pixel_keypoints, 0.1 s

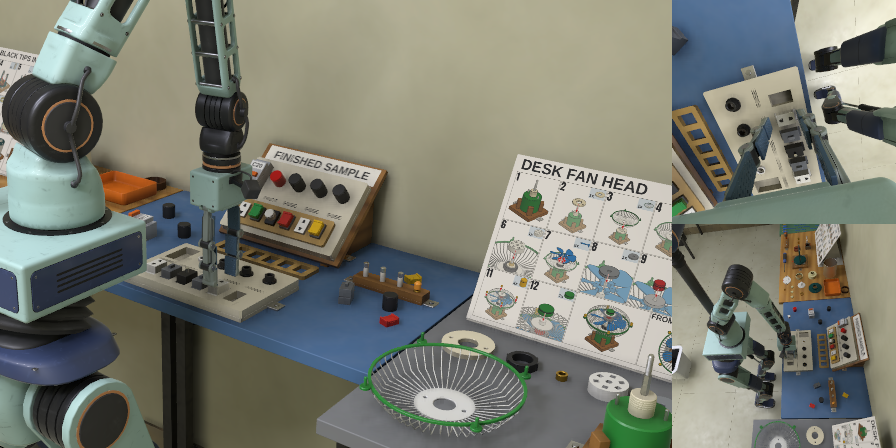R -198 76 1591, -5 93 35, -54 27 -80, 46. Base. Camera 704, 5 -93 -35

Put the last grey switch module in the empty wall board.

R407450499417540500396558499
